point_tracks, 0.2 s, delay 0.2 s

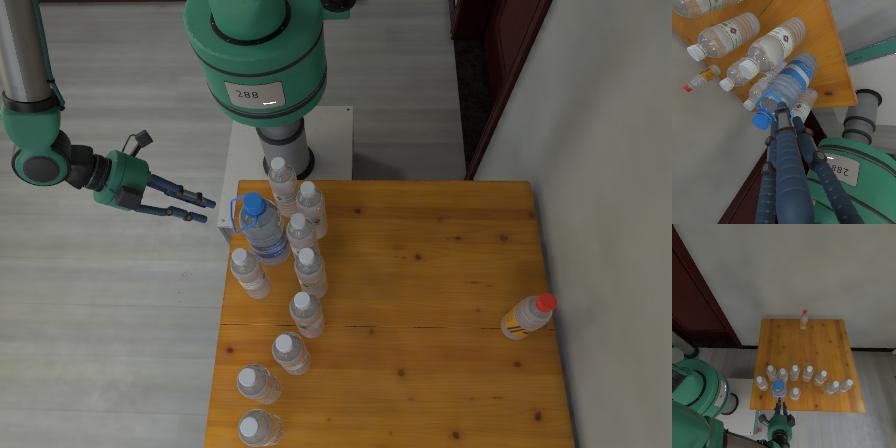R -274 -33 966, 71 27 65, -70 43 57, 27. Camera 1124, -4 -42 -91
0: (145.5, 188.4, 0.888)
1: (208.1, 201.9, 0.953)
2: (196.0, 212.2, 0.979)

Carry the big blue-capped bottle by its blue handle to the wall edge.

0: (147.1, 189.5, 0.891)
1: (209.2, 203.0, 0.957)
2: (196.9, 213.1, 0.983)
